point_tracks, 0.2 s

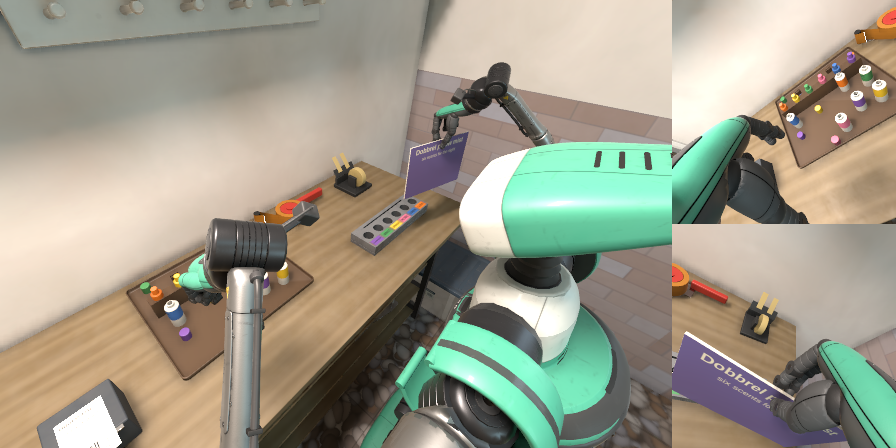R 310 -238 890, -1 77 64, -50 -56 66, 0, tips 16 39 124, 25 52 125, 7 52 125, -10 43 56, -22 42 51. L -161 123 477, -2 78 63, 76 42 -49, 96, tips 15 12 123, 23 -106 124, 6 -106 125, -10 -40 67, -21 -39 60. Base. Camera 717, 2 -77 -63
0: (450.0, 100.8, 0.813)
1: (442.2, 143.8, 0.883)
2: (437.2, 141.3, 0.896)
3: (0.016, 0.039, 0.124)
4: (0.025, 0.052, 0.125)
5: (0.007, 0.052, 0.125)
6: (-0.010, 0.043, 0.056)
7: (-0.022, 0.042, 0.051)
10: (216.2, 244.9, 0.402)
11: (256.9, 321.4, 0.448)
12: (213.1, 281.6, 0.506)
13: (0.015, 0.012, 0.123)
14: (0.023, -0.106, 0.124)
15: (0.006, -0.106, 0.125)
16: (-0.010, -0.040, 0.067)
17: (-0.021, -0.039, 0.060)
base: (0.000, 0.000, 0.000)

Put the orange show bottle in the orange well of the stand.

0: (450.9, 100.8, 0.817)
1: (442.9, 143.7, 0.886)
2: (437.9, 141.2, 0.899)
3: (0.019, 0.059, 0.116)
4: (0.022, 0.042, 0.121)
5: (0.006, 0.044, 0.120)
7: (-0.021, 0.042, 0.051)
10: (219.0, 242.5, 0.403)
11: (259.0, 319.2, 0.450)
12: (215.1, 279.7, 0.507)
base: (0.000, -0.013, -0.068)
